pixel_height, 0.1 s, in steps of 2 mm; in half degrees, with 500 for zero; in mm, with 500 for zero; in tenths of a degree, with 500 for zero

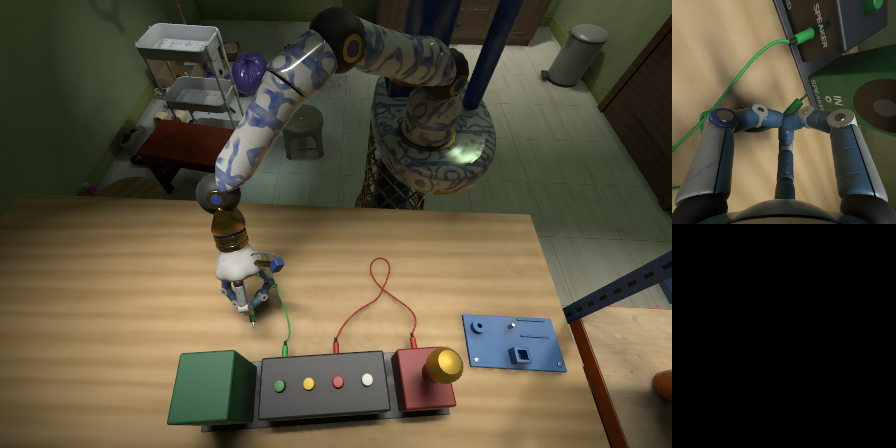R -181 639 209, 11 83 -54, -77 -27 -58, 0, tips 0 -9 133, 5 3 130, -7 7 134. Base. Camera 1516, -1 84 55, 100 1 0

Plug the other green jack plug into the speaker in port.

R237324429497516500510t500517486i483490484m523484476 B500500500
